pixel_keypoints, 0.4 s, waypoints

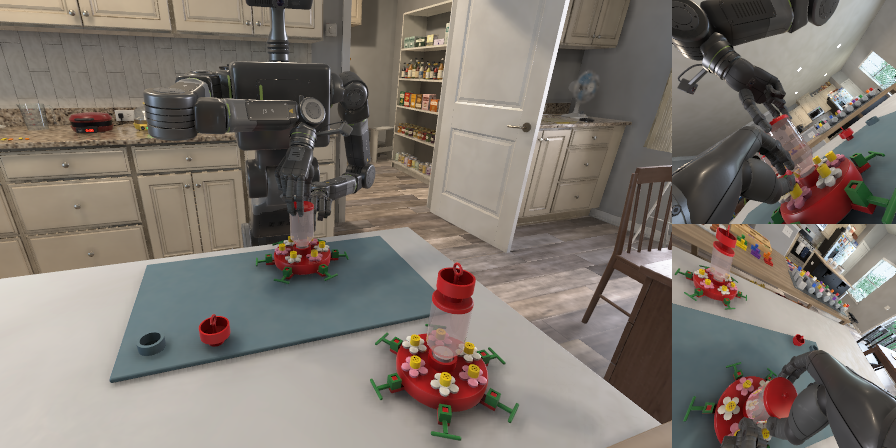R -82 -43 848, -1 92 40, -24 39 -89, 51, tips 14 13 124, 24 79 126, 6 80 125, -10 43 56, -22 41 51. L -68 13 921, 0 84 -54, -3 54 84, 5, tips 15 -36 125, 24 -55 125, 6 -56 125, -10 -40 66, -21 -39 59. Base. Camera 462, 2 -92 -39

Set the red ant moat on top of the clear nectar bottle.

R463396499471463502459479494t500499500i500501500m500501500r500500500l500500500 L475454502473516512473502494t499518503i500498501m500500500r500500499l500500500 B500500500
